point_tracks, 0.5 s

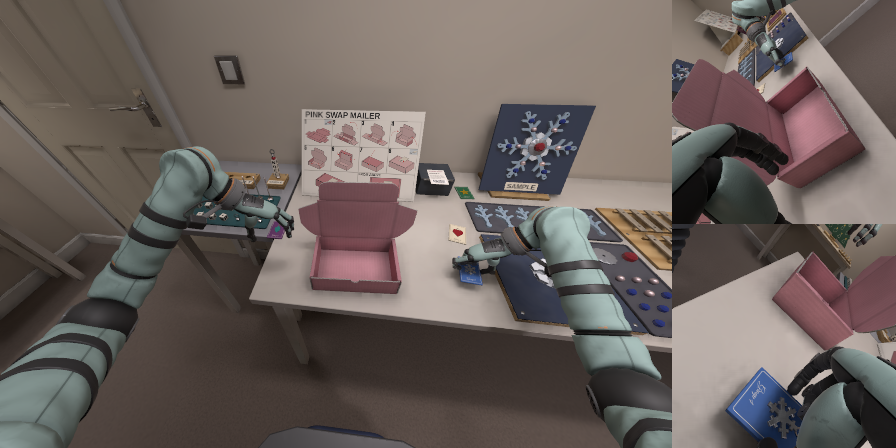R 347 123 581, 2 71 71, -98 -14 17, 28, tips 14 12 91, 13 68 92, 6 36 57. L -150 26 519, 2 70 71, -98 15 -13, 68, tips 12 1 104, 18 -79 105, 3 -79 105. Base. Camera 534, -2 -71 -71
0: (490.5, 240.2, 0.496)
1: (478.6, 272.0, 0.577)
2: (458.9, 268.8, 0.585)
3: (0.014, 0.012, 0.091)
4: (0.013, 0.068, 0.092)
5: (0.006, 0.036, 0.057)
10: (256.5, 192.8, 0.433)
11: (250.9, 237.3, 0.513)
12: (289.3, 231.3, 0.524)
13: (0.012, 0.001, 0.104)
14: (0.018, -0.079, 0.105)
15: (0.003, -0.079, 0.105)
base: (0.000, 0.000, 0.000)

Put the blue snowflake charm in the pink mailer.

0: (498.9, 228.6, 0.471)
1: (482.0, 263.2, 0.553)
2: (467.7, 261.0, 0.558)
3: (0.014, 0.016, 0.090)
4: (0.014, 0.061, 0.091)
5: (0.006, 0.037, 0.053)
10: (256.6, 192.9, 0.434)
11: (251.0, 237.4, 0.514)
12: (289.4, 231.4, 0.525)
13: (0.013, 0.000, 0.104)
14: (0.017, -0.079, 0.106)
